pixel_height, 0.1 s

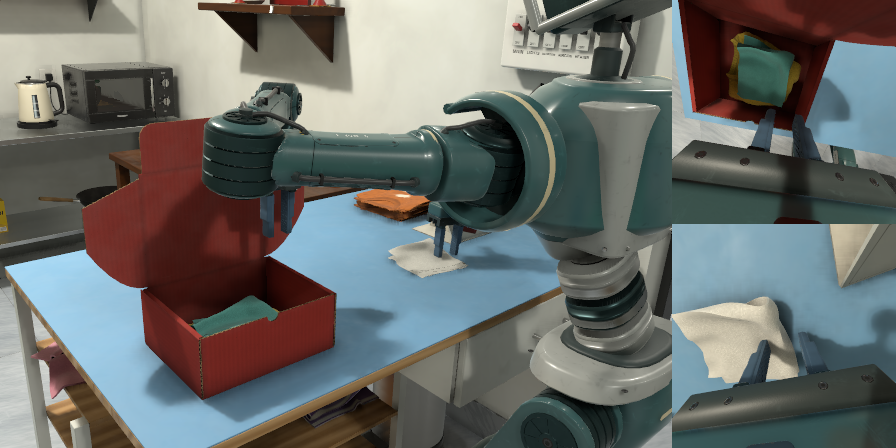R 281 551 1384, -5 100 -3, 85 6 53, 40. L -88 355 979, -1 100 0, 77 0 64, 25. Base. Camera 570, 1 33 94, 100 -3 0

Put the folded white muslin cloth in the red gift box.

R445250017 L277226214500500500500 B500500500
